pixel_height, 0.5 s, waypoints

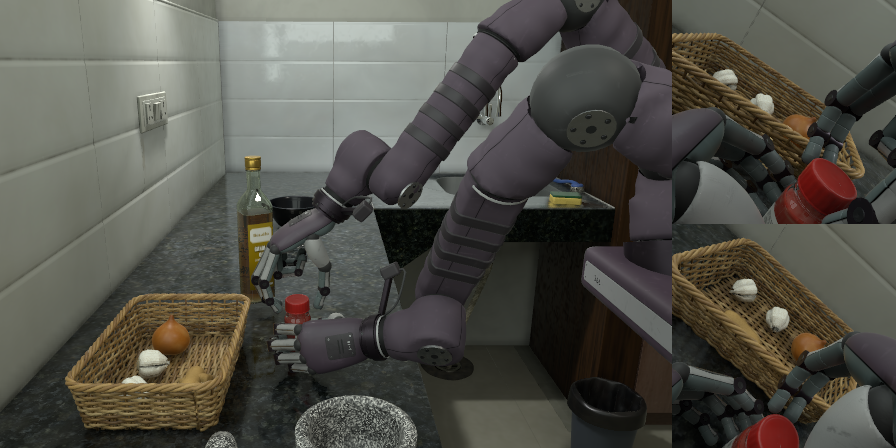R -59 367 835, 0 100 0, -99 0 -13, 48, tips 15 10 140, 24 73 141, 6 73 140, -9 32 70, -22 32 62. L -61 412 833, -45 34 82, 88 0 48, 35, tips 17 -14 140, 22 -63 142, 4 -65 142, -13 -62 135, -27 -57 121. Camera 467, 0 27 96, 100 0 0

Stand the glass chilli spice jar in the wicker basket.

R297300102499445501501t500499500i500500500m500500500r500500500l500500499 L296327055500500500485t502459488i497524490m500515494r500503499l500500500
